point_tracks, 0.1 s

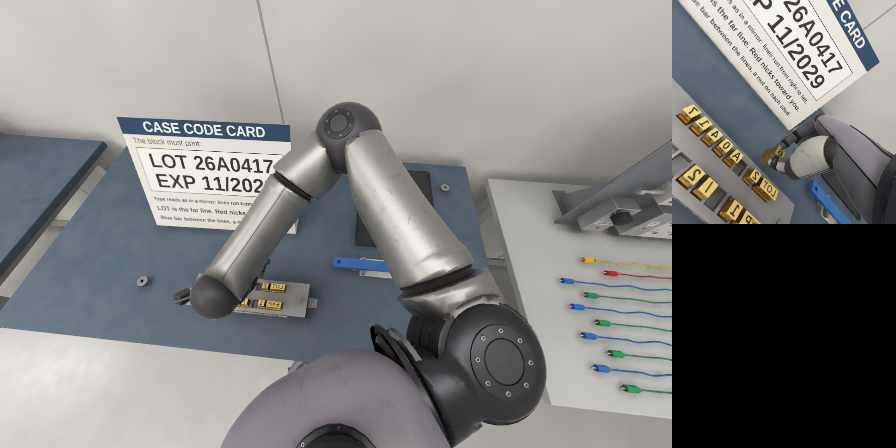R -181 110 565, 0 51 86, 8 -86 51, 2, tips 13 30 104, 13 51 105, 6 37 55, -9 35 49. Base. Head -25 59. Camera 640, 0 -51 -86
0: (238.9, 248.9, 0.461)
1: (255.4, 275.1, 0.559)
2: (257.7, 266.0, 0.570)
3: (0.013, 0.030, 0.104)
4: (0.013, 0.051, 0.105)
5: (0.006, 0.037, 0.055)
6: (-0.009, 0.035, 0.049)
base: (0.000, 0.000, 0.000)
head: (-0.429, 1.037)

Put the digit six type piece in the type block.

0: (232.2, 258.4, 0.462)
1: (249.8, 282.5, 0.560)
2: (252.1, 274.1, 0.570)
3: (0.013, 0.036, 0.103)
4: (0.014, 0.046, 0.104)
